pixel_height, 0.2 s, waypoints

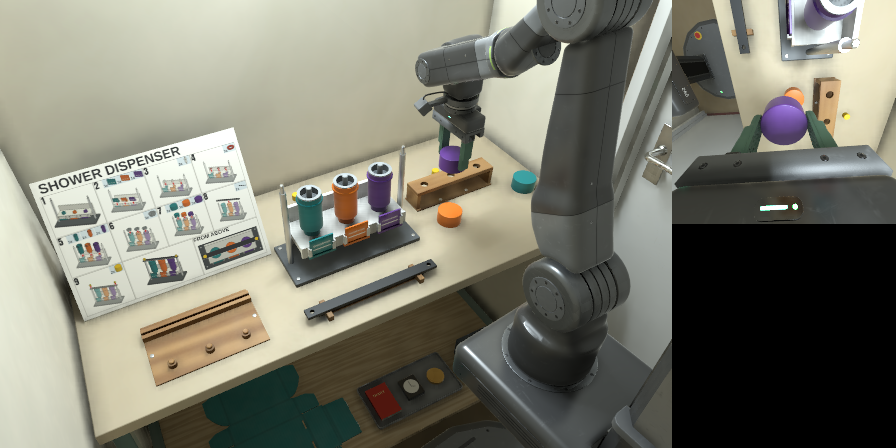R 230 688 968, 1 100 0, -47 0 88, 58. Base. Camera 907, -2 67 74, 100 3 0

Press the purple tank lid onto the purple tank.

R432142253500500501490 B500500500
